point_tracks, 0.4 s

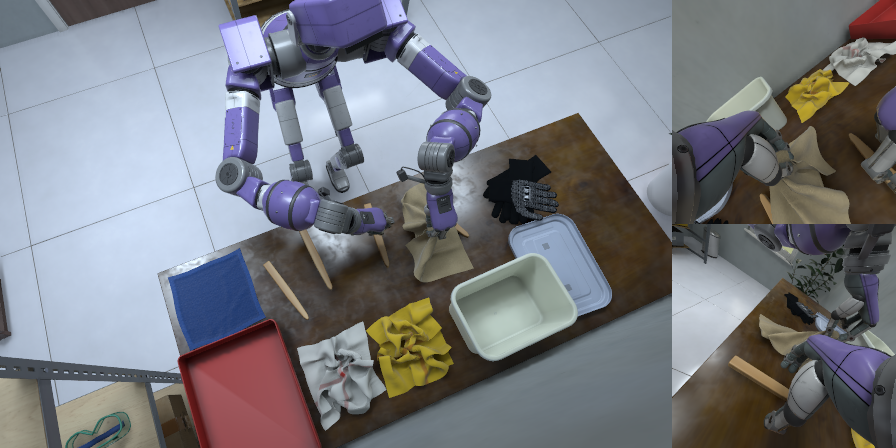R 88 11 1201, 1 35 94, 96 -25 8, 72, tips 15 4 124, 24 91 125, 6 92 125, -10 40 67. L 251 10 1152, 0 34 94, -33 -89 32, 0, tips 16 -42 122, 23 -56 125, 6 -54 124, -10 -43 56. Base. Camera 1200, 0 -35 -94
0: (369.7, 210.7, 1.089)
1: (350.9, 231.3, 1.197)
2: (382.9, 222.9, 1.205)
3: (0.015, 0.004, 0.124)
4: (0.024, 0.091, 0.125)
5: (0.006, 0.092, 0.125)
6: (-0.010, 0.040, 0.067)
10: (440.3, 209.9, 1.040)
11: (428.6, 223.4, 1.156)
12: (431.6, 230.1, 1.149)
13: (0.016, -0.042, 0.122)
14: (0.023, -0.056, 0.125)
15: (0.006, -0.054, 0.124)
16: (-0.010, -0.043, 0.056)
base: (0.000, 0.000, 0.000)

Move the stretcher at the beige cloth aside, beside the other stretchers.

0: (376.1, 210.5, 1.108)
1: (360.0, 230.3, 1.218)
2: (386.4, 223.1, 1.223)
3: (0.015, 0.012, 0.124)
4: (0.023, 0.082, 0.125)
5: (0.006, 0.084, 0.125)
10: (440.4, 209.9, 1.040)
11: (428.6, 223.3, 1.156)
12: (431.6, 230.2, 1.149)
13: (0.017, -0.050, 0.119)
14: (0.022, -0.050, 0.123)
15: (0.006, -0.052, 0.122)
